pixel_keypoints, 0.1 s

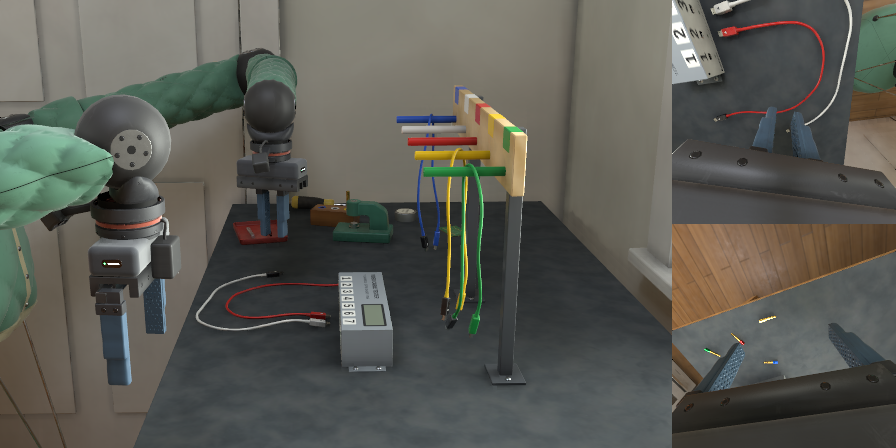R -199 123 854, 0 96 28, 8 -28 96, 110. L -106 8 1441, 1 96 28, -94 -9 34, 20. Camera 528, -1 -96 -28

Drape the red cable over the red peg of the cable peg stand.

R295510500282722500321642500 L414441505407540506427544505
